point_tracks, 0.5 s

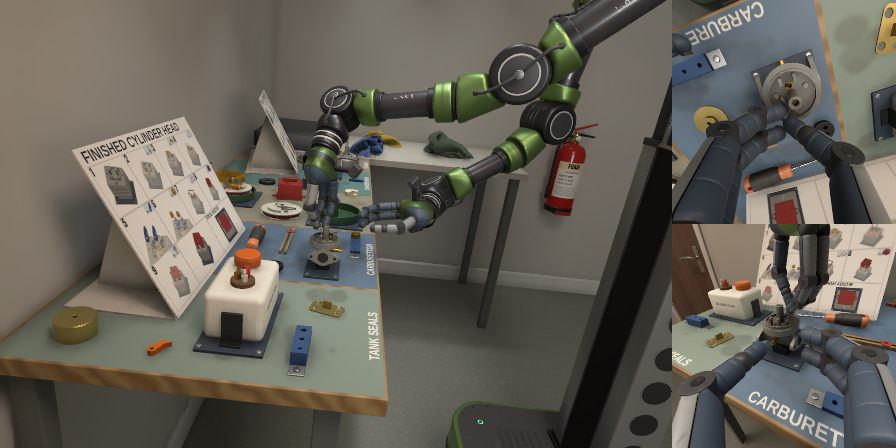R 75 -1 997, -91 20 -37, -42 -38 83, 33, tips 0 -26 145, 12 25 147, -12 24 147. L -36 -7 960, -7 96 29, -46 23 -86, 0, tips 0 8 146, 12 -7 147, -12 -4 146. Base. Camera 426, 9 -94 -34
0: (416.6, 211.5, 1.041)
1: (375.8, 227.0, 0.975)
2: (364.1, 217.8, 1.019)
3: (0.000, -0.026, 0.145)
4: (0.012, 0.025, 0.147)
5: (-0.012, 0.024, 0.147)
10: (320.9, 162.4, 0.926)
11: (315.3, 220.7, 0.952)
12: (320.0, 218.5, 0.969)
13: (0.000, 0.008, 0.146)
14: (0.012, -0.007, 0.147)
15: (-0.012, -0.004, 0.146)
base: (0.000, 0.000, 0.000)

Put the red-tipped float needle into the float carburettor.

0: (416.6, 211.5, 1.041)
1: (375.8, 227.1, 0.975)
2: (364.1, 217.9, 1.019)
10: (321.2, 164.2, 0.927)
11: (315.6, 222.3, 0.953)
12: (320.3, 220.1, 0.970)
13: (0.000, 0.005, 0.145)
14: (0.012, -0.003, 0.145)
